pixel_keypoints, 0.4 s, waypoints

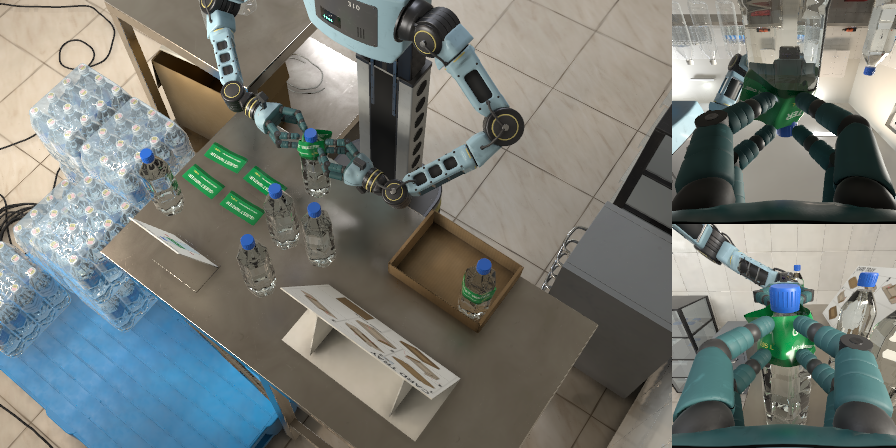R -95 -233 1960, 80 51 -32, -60 72 -35, 16, tips 19 -16 131, 19 16 131, -19 20 132, -19 -21 132. L -25 -187 1935, -80 -52 31, -60 71 -36, 17, tips 18 18 132, 19 -16 131, -19 -16 131, -19 16 131. Base. Camera 1840, -5 -47 -88

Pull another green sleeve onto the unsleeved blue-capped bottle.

R428338506466365506460376507t500499500i500500500m500493498r500512497 L527429505486400505493388504t501497499i500500500m500500500r500499500 B500500500
